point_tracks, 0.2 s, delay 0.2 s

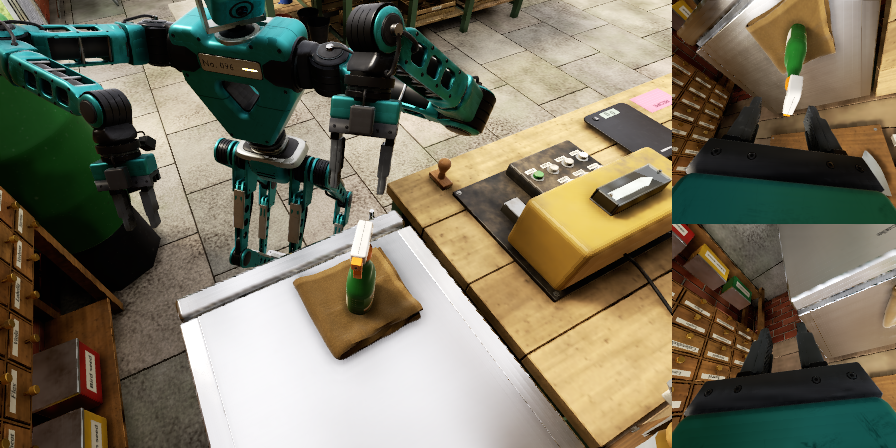R -371 -5 720, 9 91 40, 99 -12 6, 35. L 34 -65 578, -8 92 38, 97 16 -16, 60. Camera 697, -3 -62 -79
0: (121.8, 158.9, 0.672)
1: (126.6, 222.1, 0.719)
2: (156.1, 218.7, 0.722)
10: (366.5, 98.9, 0.532)
11: (383.5, 184.4, 0.571)
12: (332.0, 177.2, 0.584)

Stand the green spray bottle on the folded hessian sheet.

0: (121.8, 158.9, 0.672)
1: (126.6, 222.0, 0.719)
2: (156.2, 218.6, 0.722)
10: (361.4, 79.3, 0.556)
11: (378.1, 162.5, 0.596)
12: (328.8, 156.1, 0.609)
